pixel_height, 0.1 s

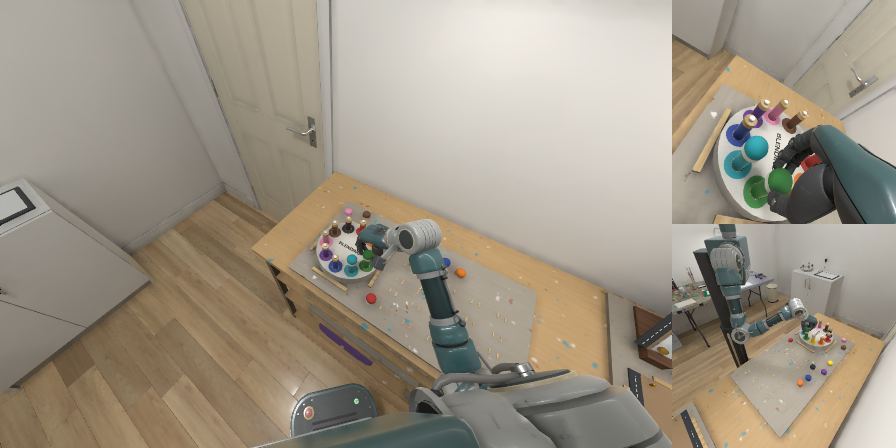R 96 593 361, -2 100 2, -66 -2 75, 23, tips 15 26 124, 24 64 126, 6 65 125, -10 43 56, -22 42 51. Base. Camera 716, 0 78 63, 100 0 0

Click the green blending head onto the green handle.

R367254118499500500485t501514497i499493498m500493498r500500500l500500500 B500500500
